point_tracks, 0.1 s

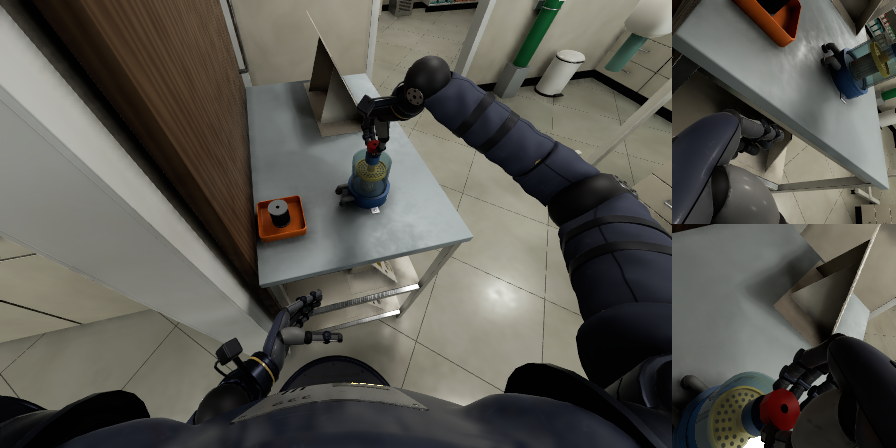R 96 -196 617, 1 56 83, -40 -75 52, 29, tips 15 26 124, 21 69 125, 4 69 125, -13 64 122, -28 66 109. L -21 184 502, 93 -17 33, 37 42 -83, 96, tips 15 12 123, 21 -106 124, 4 -106 125, -13 -107 122, -28 -104 102. Camera 572, 0 -57 -82
0: (379.8, 97.3, 0.518)
1: (378.0, 150.4, 0.605)
2: (368.6, 138.9, 0.630)
3: (0.015, 0.026, 0.124)
4: (0.021, 0.069, 0.125)
5: (0.004, 0.069, 0.125)
6: (-0.013, 0.064, 0.122)
7: (-0.028, 0.066, 0.109)
10: (264.2, 332.3, 0.463)
11: (335.2, 336.4, 0.454)
12: (315.8, 294.6, 0.550)
13: (0.015, 0.012, 0.123)
14: (0.021, -0.106, 0.124)
15: (0.004, -0.106, 0.125)
16: (-0.013, -0.107, 0.122)
17: (-0.028, -0.104, 0.102)

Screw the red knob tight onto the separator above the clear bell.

0: (379.6, 98.5, 0.521)
1: (376.1, 149.5, 0.611)
2: (370.1, 141.4, 0.629)
3: (0.017, 0.050, 0.116)
4: (0.020, 0.054, 0.121)
5: (0.005, 0.060, 0.122)
10: (264.3, 332.3, 0.463)
11: (335.3, 336.4, 0.454)
12: (315.9, 294.6, 0.550)
